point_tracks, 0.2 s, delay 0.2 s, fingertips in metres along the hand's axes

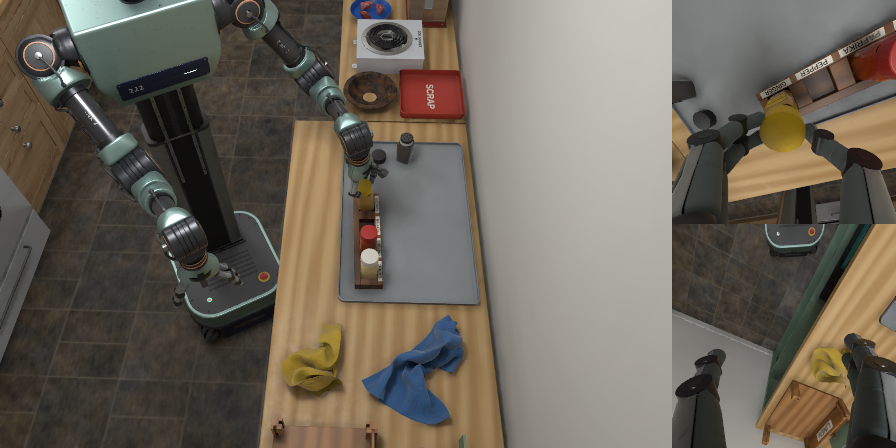R -297 156 1307, 1 55 83, 90 -37 24, 126, tips 0 -75 146, 12 74 147, -12 74 147. L 79 -109 1637, 12 45 88, -50 80 -34, 39, tips 0 28 145, 12 -28 146, -12 -28 146. Base. Camera 2309, -1 -55 -83
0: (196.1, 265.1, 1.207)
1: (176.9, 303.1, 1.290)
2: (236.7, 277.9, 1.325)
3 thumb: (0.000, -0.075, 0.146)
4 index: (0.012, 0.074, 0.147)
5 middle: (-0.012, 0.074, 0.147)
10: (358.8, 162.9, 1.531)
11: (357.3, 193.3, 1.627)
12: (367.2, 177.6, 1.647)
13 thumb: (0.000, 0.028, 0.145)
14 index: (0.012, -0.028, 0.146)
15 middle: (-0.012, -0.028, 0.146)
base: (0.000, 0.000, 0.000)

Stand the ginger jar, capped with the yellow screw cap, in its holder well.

0: (195.9, 265.3, 1.207)
1: (176.7, 303.3, 1.290)
2: (236.5, 278.0, 1.325)
10: (364.4, 158.6, 1.541)
11: (361.0, 189.4, 1.634)
12: (368.5, 178.5, 1.652)
13 thumb: (0.000, -0.002, 0.132)
14 index: (0.012, -0.004, 0.138)
15 middle: (-0.012, -0.003, 0.138)
